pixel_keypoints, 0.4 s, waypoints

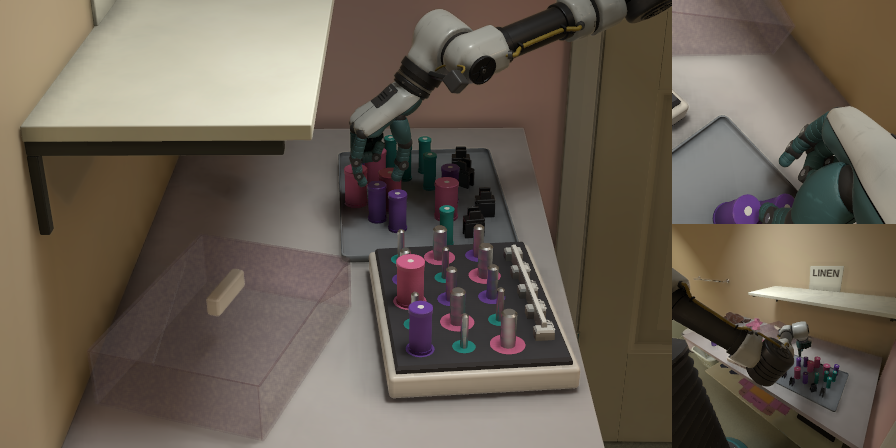R 65 -73 1677, 3 88 47, -96 15 -22, 23, tips 15 21 124, 15 73 126, 6 44 74, -10 40 66, -22 39 60. Base. Camera 826, -3 -88 -47

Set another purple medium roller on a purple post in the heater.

R539308519555415518524419520t500500500i500500500m500500500r500500500l500500500 B500500500
